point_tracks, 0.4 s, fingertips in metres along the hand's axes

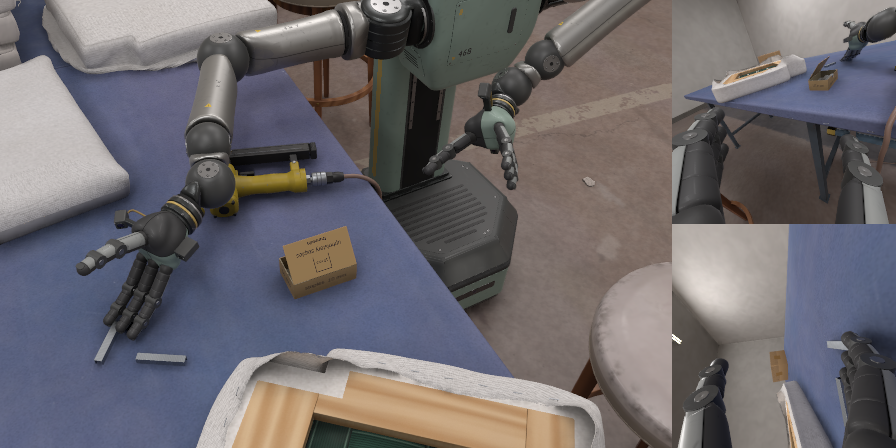R -316 99 932, -52 69 -50, 7 62 78, 126, tips 0 -75 145, 23 72 147, 0 74 146, -23 74 147. L 234 -95 1183, -45 72 -52, -82 -10 57, 126, tips 0 76 145, 23 -74 147, 0 -74 147, -23 -74 147. Camera 812, 0 -72 -70
0: (162.6, 233.9, 0.993)
1: (87.5, 264.6, 0.875)
2: (123.5, 321.6, 0.989)
3 thumb: (0.000, -0.075, 0.145)
4 index: (0.023, 0.072, 0.147)
5 middle: (0.000, 0.074, 0.146)
6 ring: (-0.023, 0.074, 0.147)
10: (491.1, 124.3, 1.245)
11: (430.9, 166.4, 1.224)
12: (508.5, 171.3, 1.141)
13 thumb: (0.000, 0.076, 0.145)
14 index: (0.023, -0.074, 0.147)
15 middle: (0.000, -0.074, 0.147)
16 ring: (-0.023, -0.074, 0.147)

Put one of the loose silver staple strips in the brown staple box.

0: (188.2, 213.4, 1.021)
1: (116.1, 244.8, 0.910)
2: (152.1, 298.0, 1.027)
3 thumb: (0.000, -0.076, 0.145)
4 index: (0.023, 0.095, 0.135)
5 middle: (0.000, 0.074, 0.147)
10: (490.8, 124.6, 1.245)
11: (430.6, 166.8, 1.224)
12: (508.1, 171.7, 1.141)
13 thumb: (0.000, 0.075, 0.145)
